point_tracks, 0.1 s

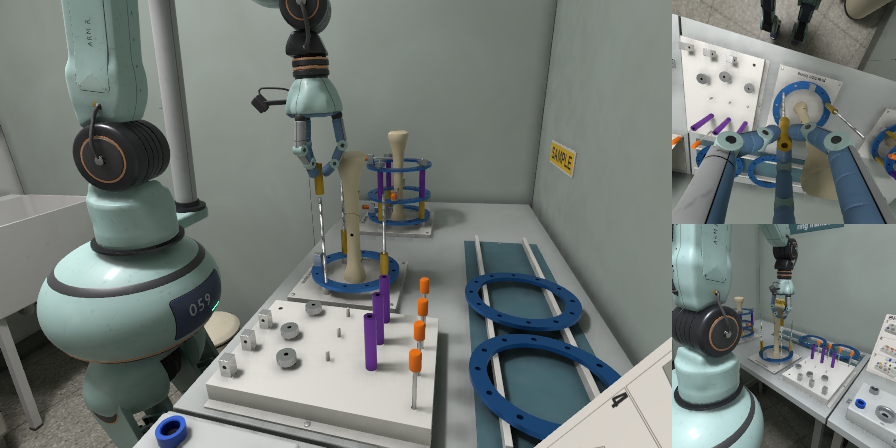R -32 -97 646, 6 94 33, 53 -31 79, 10, tips 0 -13 146, 12 7 145, -11 6 146. Base. Camera 349, -6 -94 -33
0: (311.9, 96.0, 0.606)
1: (312.2, 169.6, 0.634)
2: (321.9, 166.3, 0.657)
3: (0.000, -0.013, 0.146)
4: (0.012, 0.007, 0.145)
5: (-0.011, 0.006, 0.146)
base: (0.000, 0.000, 0.000)

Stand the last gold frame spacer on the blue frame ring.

0: (312.8, 99.4, 0.607)
1: (314.4, 172.1, 0.639)
2: (320.9, 169.9, 0.654)
3: (0.000, -0.004, 0.141)
4: (0.002, 0.001, 0.140)
5: (-0.001, 0.001, 0.140)
